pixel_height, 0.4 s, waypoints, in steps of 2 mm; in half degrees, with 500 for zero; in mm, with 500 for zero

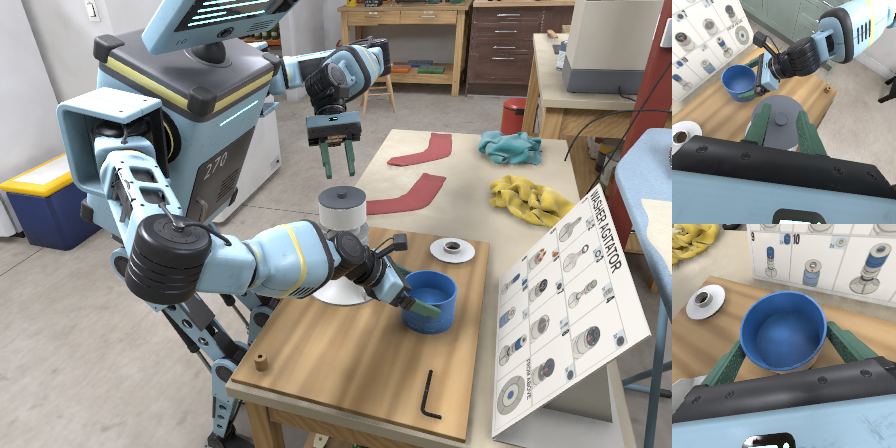R 138 606 730, 76 62 21, 26 1 -96, 110. L -11 399 879, 11 67 -73, -99 2 -13, 36. Camera 1443, -3 51 86, 100 5 0

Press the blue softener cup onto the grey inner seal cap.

R419292419500500500484 L339170522
